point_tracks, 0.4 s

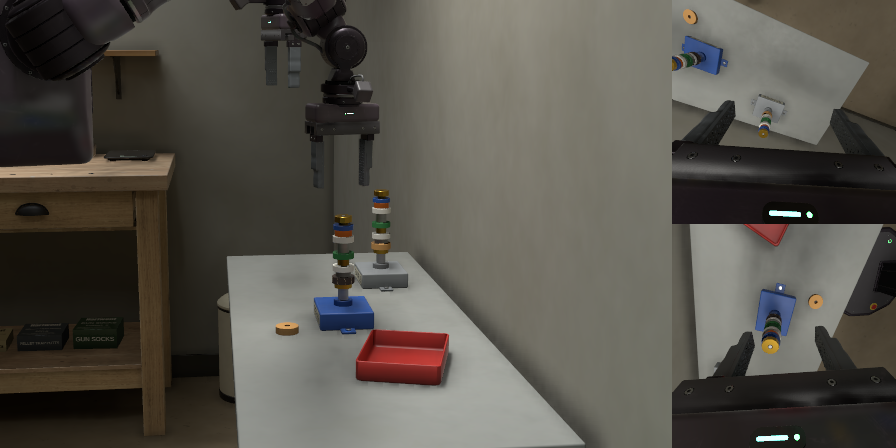R 9 -72 1581, -1 98 18, -90 7 -42, 70. L -101 -270 1855, 0 98 18, -40 -17 90, 110. Base. Camera 467, 0 -98 -18
0: (341.6, 102.9, 1.559)
1: (365.5, 176.9, 1.600)
2: (315.1, 179.5, 1.562)
10: (280.9, 14.0, 1.833)
11: (269.7, 78.1, 1.914)
12: (293.8, 80.5, 1.796)
base: (0.000, 0.000, 0.000)

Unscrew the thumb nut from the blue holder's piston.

0: (341.5, 110.3, 1.574)
1: (365.0, 183.3, 1.616)
2: (315.7, 186.4, 1.576)
10: (281.0, 14.1, 1.834)
11: (269.8, 78.2, 1.914)
12: (293.8, 80.6, 1.796)
